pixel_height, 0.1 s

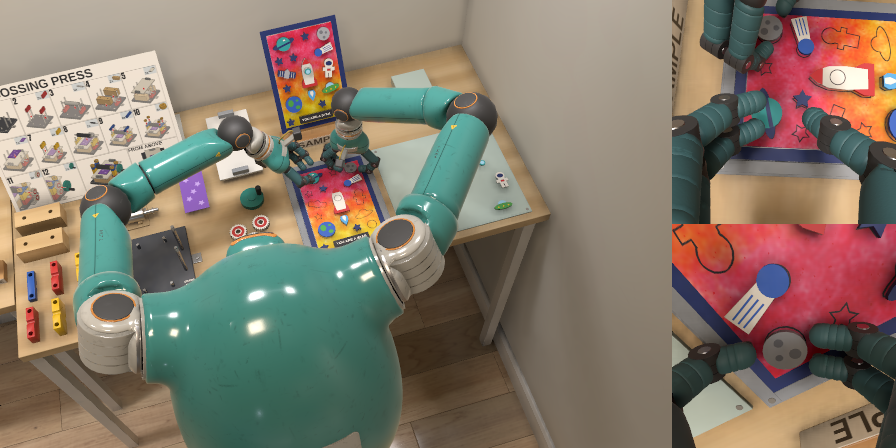R -26 1373 1002, 0 100 1, -97 0 26, 34, tips 0 -27 130, 12 24 131, -12 24 131. L -125 1311 954, 56 81 16, 27 1 -96, 26, tips 0 22 145, 12 -21 146, -12 -22 147. Base. Camera 1381, -4 85 53, 100 4 0

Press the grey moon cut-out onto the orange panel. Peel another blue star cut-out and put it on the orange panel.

R350168008500500500502t500500500i500501500m500501500 L306170070500500500501t500500500i500499500m500500500 B500500500
